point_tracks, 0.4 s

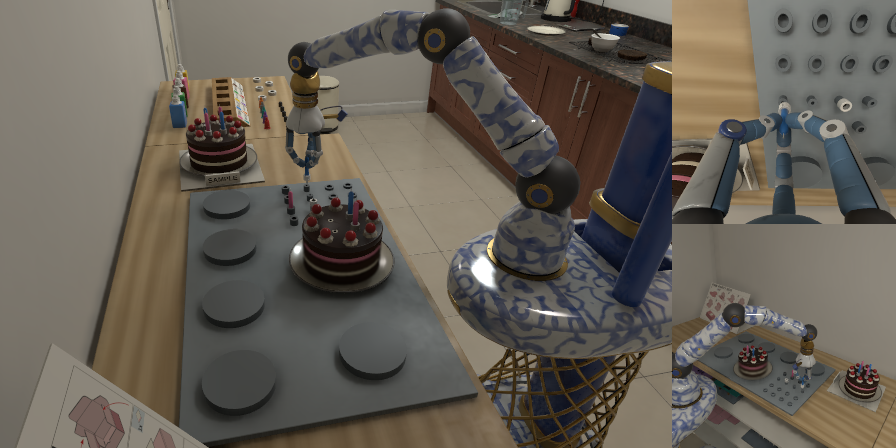R -74 -156 1235, -2 83 55, -29 53 -80, 5, tips 0 -11 146, 10 5 145, -8 5 146. Base. Camera 645, 2 -84 -55
0: (304.6, 115.0, 1.169)
1: (307.1, 158.6, 1.245)
2: (303.7, 162.8, 1.225)
3: (0.000, -0.011, 0.146)
4: (0.010, 0.005, 0.145)
5: (-0.008, 0.005, 0.146)
base: (0.000, 0.000, 0.000)

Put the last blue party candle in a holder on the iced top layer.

0: (307.8, 104.3, 1.100)
1: (310.1, 151.6, 1.174)
2: (307.2, 155.1, 1.158)
3: (0.000, -0.006, 0.143)
4: (0.003, 0.001, 0.142)
5: (-0.001, 0.002, 0.142)
